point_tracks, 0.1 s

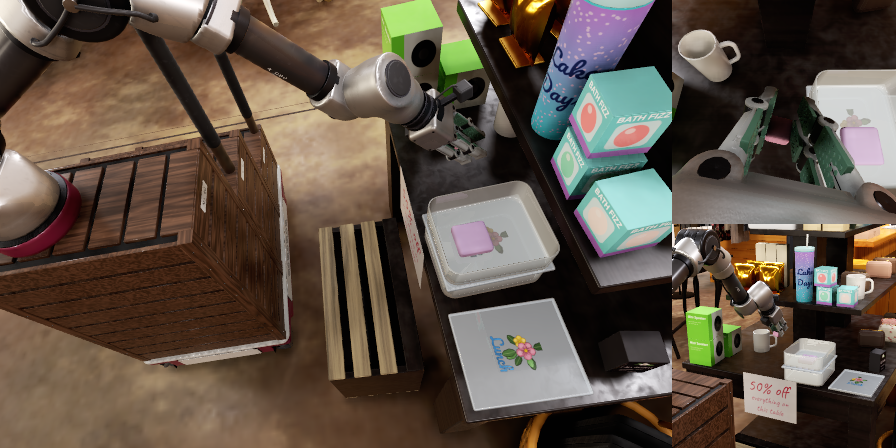R 251 -148 749, 75 25 61, -5 95 -32, 27. Camera 794, -14 -50 -85
0: (428.9, 119.0, 0.676)
1: (467.1, 134.0, 0.757)
2: (468.5, 155.8, 0.741)

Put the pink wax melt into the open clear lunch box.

0: (430.2, 136.4, 0.661)
1: (469.7, 148.7, 0.739)
2: (474.0, 166.3, 0.724)
